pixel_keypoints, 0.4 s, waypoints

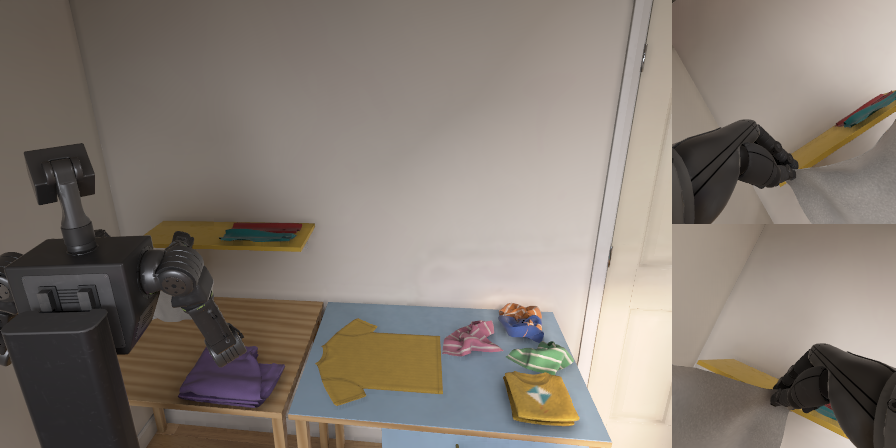R -524 79 1606, -32 40 86, 9 -89 45, 0, tips 12 32 106, 16 43 106, 3 44 107, -10 38 102, -23 40 92. L -754 77 1646, 35 45 82, -9 89 -45, 0, tips 12 -34 105, 20 -39 104, 4 -39 106, -10 -38 102, -23 -40 92. Base. Camera 1906, -5 -93 -36

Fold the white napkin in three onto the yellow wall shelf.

R344514499342538499343530499t502522492i501489496m500493496r500500500l500500500 L252509499277536499279528499t503483493i496507497m500505498r500500500l500500500 B508504501
